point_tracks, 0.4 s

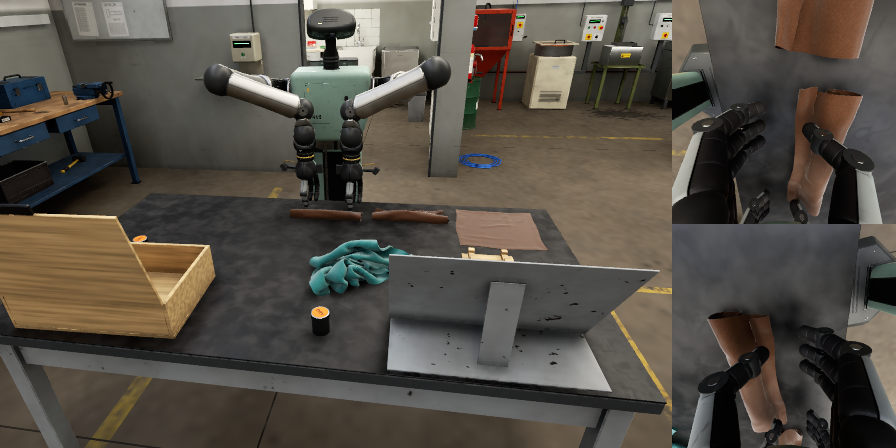R -100 -89 1529, 3 90 43, 20 -42 88, 34, tips 0 -27 145, 23 25 147, 0 25 147, -23 25 146. L 56 -80 1506, 2 90 44, -19 43 -88, 42, tips 0 31 145, 23 -29 147, 0 -29 146, -23 -29 146. Base. Camera 666, -3 -89 -46
0: (305.2, 165.8, 1.477)
1: (305.2, 200.9, 1.505)
2: (309.1, 195.3, 1.553)
3: (0.000, -0.027, 0.145)
4: (0.023, 0.025, 0.147)
5: (0.000, 0.025, 0.147)
6: (-0.023, 0.025, 0.146)
10: (350.6, 167.9, 1.454)
11: (349.4, 203.9, 1.479)
12: (352.1, 197.1, 1.534)
13: (0.000, 0.031, 0.145)
14: (0.023, -0.029, 0.147)
15: (0.000, -0.029, 0.146)
16: (-0.023, -0.029, 0.146)
base: (0.000, 0.000, 0.000)

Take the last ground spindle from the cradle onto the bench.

0: (304.7, 162.0, 1.470)
1: (304.8, 197.2, 1.499)
2: (308.7, 191.4, 1.547)
10: (350.5, 164.6, 1.446)
11: (349.4, 200.8, 1.473)
12: (352.2, 193.7, 1.528)
